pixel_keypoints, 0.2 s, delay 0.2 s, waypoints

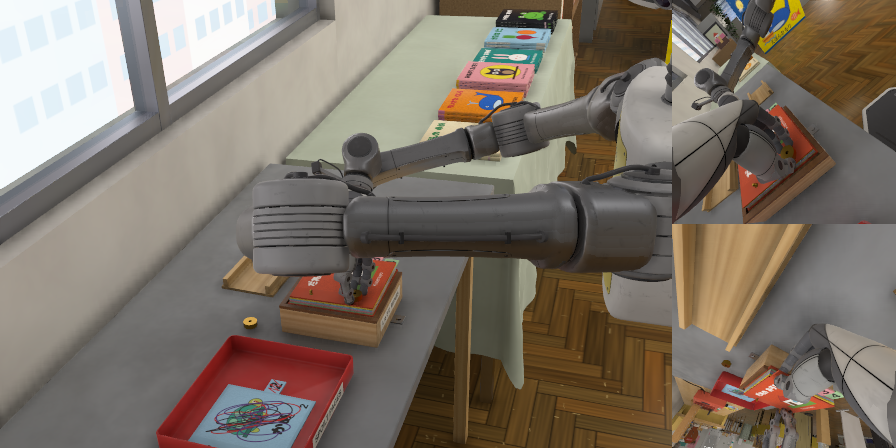R -11 49 1499, -33 44 -83, 18 90 41, 0, tips 18 44 132, 18 57 133, 7 48 68, -11 46 60. L 30 114 1334, 5 88 47, -46 43 -77, 16, tips 16 -35 133, 26 -68 135, 6 -66 134, -11 -44 68. Base. Camera 816, -5 -88 -47

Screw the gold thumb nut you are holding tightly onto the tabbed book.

R512495500491530500493544500t506532482i505475487m500499500r500498502 L514506500511600510523597491t501485496i498511497m500505498r500499495 B500500500
